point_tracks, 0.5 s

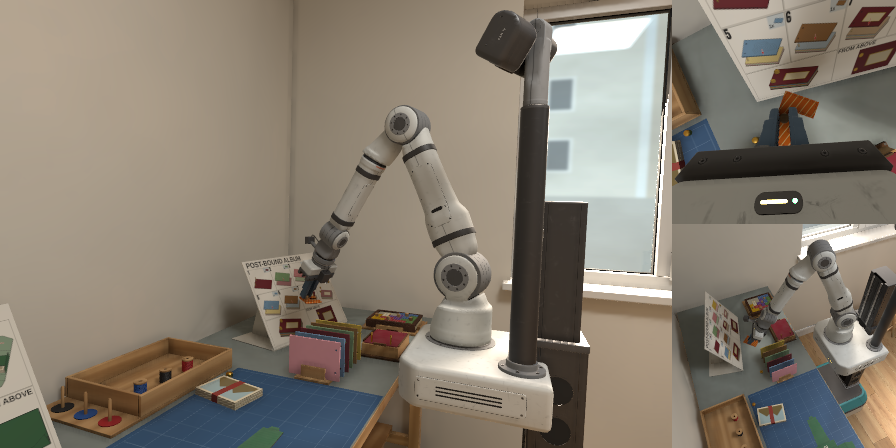R -93 217 1357, -39 83 40, 70 -1 72, 12. Camera 1277, 3 -100 -6
0: (320.0, 261.9, 1.309)
1: (301.6, 292.9, 1.345)
2: (309.3, 291.6, 1.368)

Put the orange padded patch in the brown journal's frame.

0: (331.4, 257.3, 1.349)
1: (321.5, 286.5, 1.408)
2: (327.4, 286.3, 1.415)
